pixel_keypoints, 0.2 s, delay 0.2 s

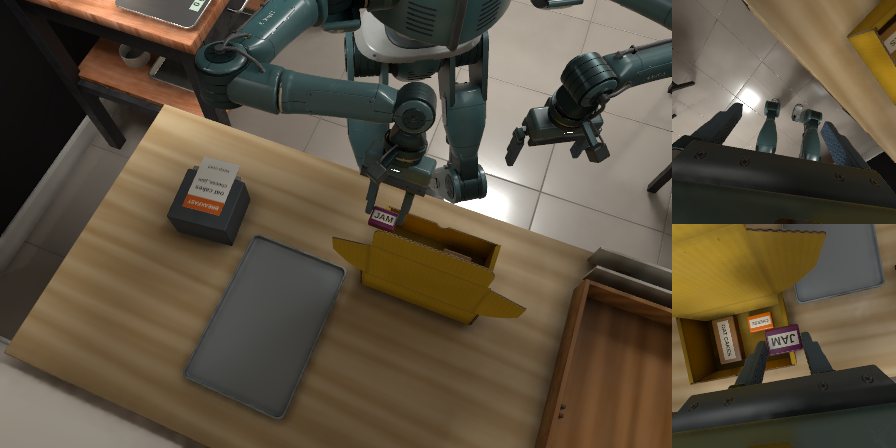R 87 -22 965, -15 72 67, -92 -34 17, 47. L 375 -126 1001, 2 41 91, -99 12 -3, 110. Base. Camera 1014, -2 -41 -91

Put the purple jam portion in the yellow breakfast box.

R594425506594515506561497505 L728337500 B500500500
